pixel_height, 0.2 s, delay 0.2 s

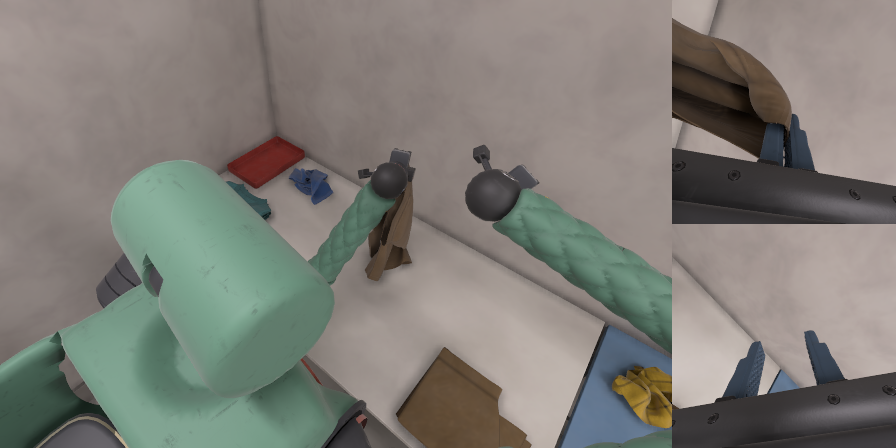R 380 527 591, 56 52 64, 62 -78 9, 45. L 194 658 852, 33 42 85, 16 -91 39, 4. Base. Camera 1124, 0 73 68, 100 0 0

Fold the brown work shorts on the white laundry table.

R513192591500501501500 L402163466500500500498 B500500500
